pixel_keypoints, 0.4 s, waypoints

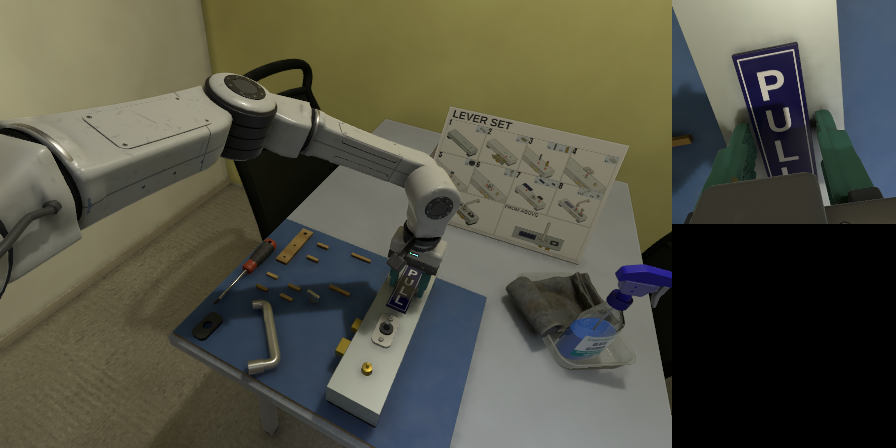R 147 123 757, -6 76 65, 89 34 -32, 48. Base. Camera 1415, 6 -76 -65

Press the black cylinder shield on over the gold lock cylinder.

R569501504542549521577586485 B500500500
